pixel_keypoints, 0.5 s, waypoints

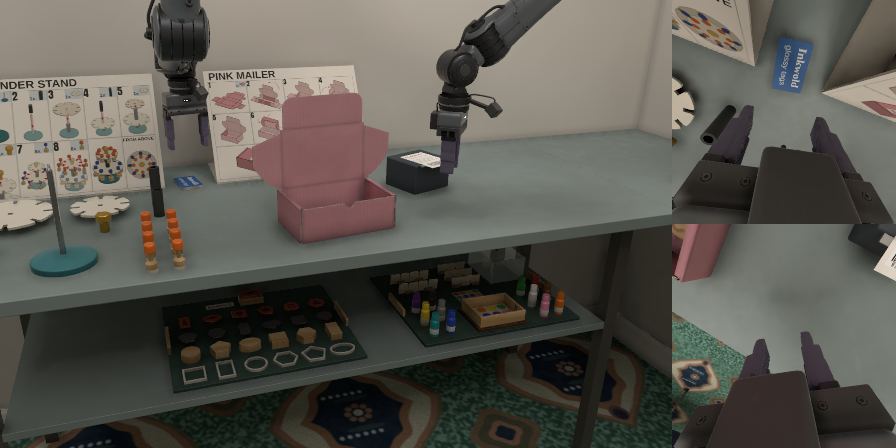R 248 -130 1382, -1 92 38, 35 -35 87, 40. L -362 -200 1542, -1 93 38, 88 -18 45, 71. Base. Camera 522, 1 -93 -38

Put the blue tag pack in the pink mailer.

R616329499610416499615405499 L349305498371375498334381499 B520500501
